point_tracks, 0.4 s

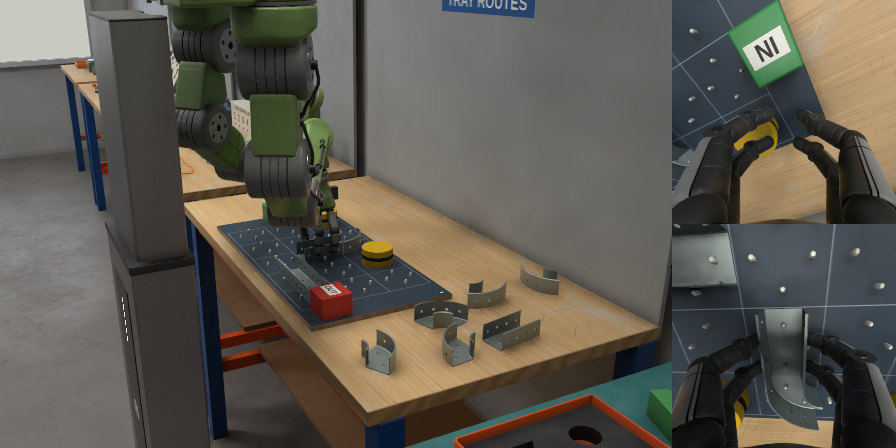R -39 48 1696, 5 96 29, -42 -24 88, 46, tips 18 -31 146, 18 30 146, -18 31 146, -18 -31 147. L -72 -88 1935, 2 94 34, 5 -34 94, 24, tips 18 20 147, 18 -20 146, -18 -19 146, -18 19 146. Base. Camera 1475, -2 -94 -34
0: (315.3, 194.2, 1.662)
1: (324.1, 247.2, 1.667)
2: (313.0, 239.7, 1.725)
3: (0.018, -0.031, 0.146)
4: (0.018, 0.030, 0.146)
5: (-0.018, 0.031, 0.146)
6: (-0.018, -0.031, 0.147)
10: (306.6, 146.6, 1.895)
11: (308.9, 187.8, 1.956)
12: (307.5, 192.6, 1.915)
13: (0.018, 0.020, 0.147)
14: (0.018, -0.020, 0.146)
15: (-0.018, -0.019, 0.146)
16: (-0.018, 0.019, 0.146)
base: (0.000, 0.000, 0.000)

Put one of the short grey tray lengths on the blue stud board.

0: (315.3, 186.2, 1.654)
1: (325.0, 240.0, 1.656)
2: (312.3, 231.7, 1.722)
3: (0.018, -0.038, 0.146)
4: (0.018, 0.037, 0.147)
5: (-0.018, 0.037, 0.146)
6: (-0.018, -0.038, 0.147)
10: (306.6, 146.6, 1.895)
11: (308.9, 187.8, 1.956)
12: (307.5, 192.6, 1.914)
15: (-0.018, -0.020, 0.146)
16: (-0.018, 0.020, 0.146)
